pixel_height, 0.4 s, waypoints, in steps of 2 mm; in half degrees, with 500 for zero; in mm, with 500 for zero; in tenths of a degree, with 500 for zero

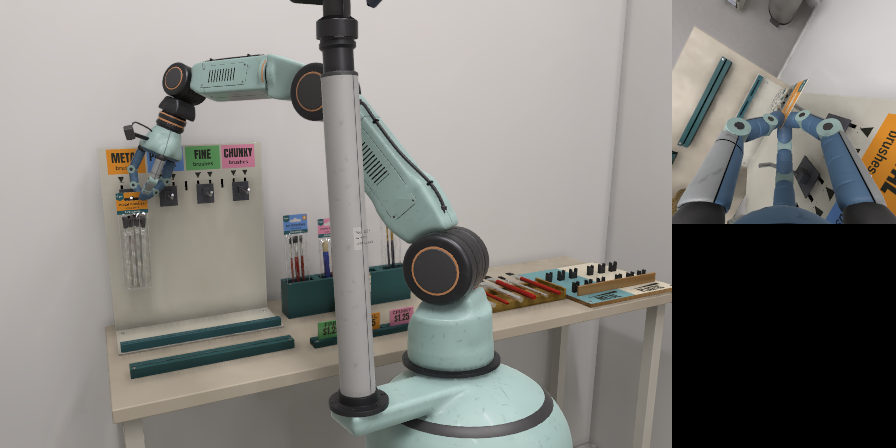R -418 172 1188, -40 91 -11, -43 -8 90, 0, tips 0 -7 146, 6 4 145, -6 4 144. Base. Camera 1410, 0 20 98, 100 1 0

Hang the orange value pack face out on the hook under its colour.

R142194616500500500500t500512494i487492491m512492492 B500500500
